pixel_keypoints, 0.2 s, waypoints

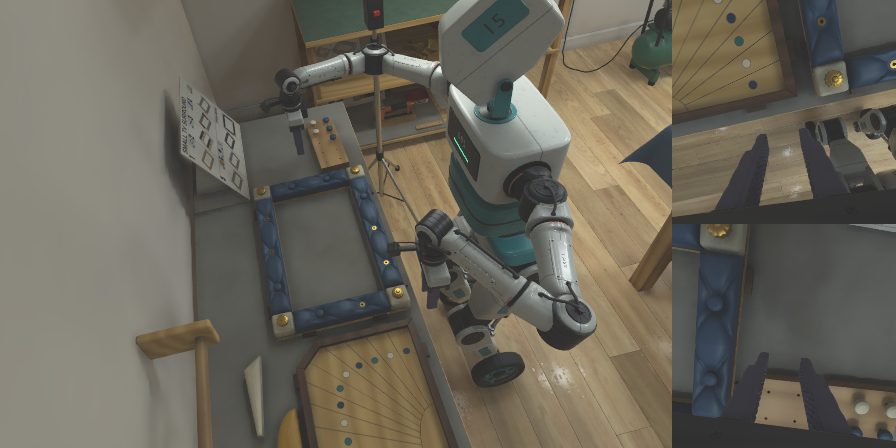R -124 -263 1718, 9 64 76, -22 -73 65, 38. L 226 173 1221, 10 64 76, -13 -75 65, 38. Base. Camera 1242, -10 -64 -76

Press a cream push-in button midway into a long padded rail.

R463324524470374523467358522 L594563500589590500595620500 B500500500
